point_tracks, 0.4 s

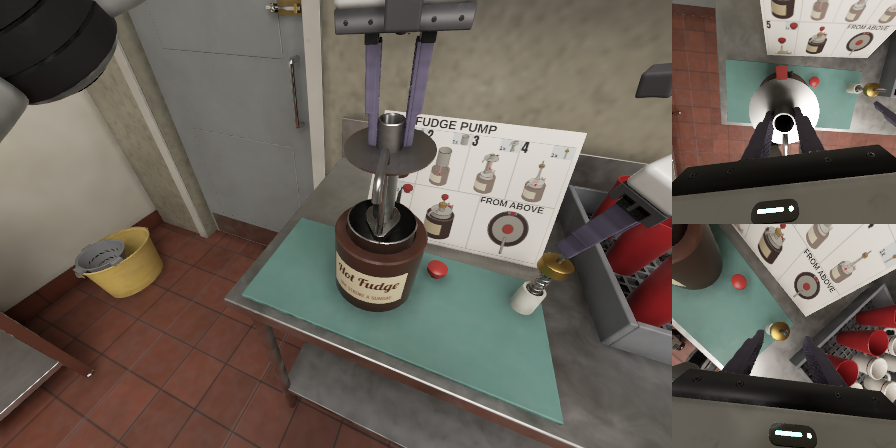R 368 18 377, 11 47 87, 92 -39 9, 70. L 74 -122 357, 6 68 73, 98 8 -16, 35. Base. Camera 487, 0 -75 -67
0: (677.3, 185.1, 0.272)
1: (565.2, 247.7, 0.373)
2: (617.0, 223.1, 0.381)
10: (399.7, 24.0, 0.269)
11: (410.4, 133.4, 0.352)
12: (369.0, 132.5, 0.361)
base: (0.000, 0.000, 0.000)

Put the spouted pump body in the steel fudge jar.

0: (677.1, 185.1, 0.272)
1: (565.0, 247.8, 0.373)
2: (616.8, 223.2, 0.381)
10: (398.0, 98.1, 0.331)
11: (401.3, 181.1, 0.407)
12: (372.5, 176.8, 0.417)
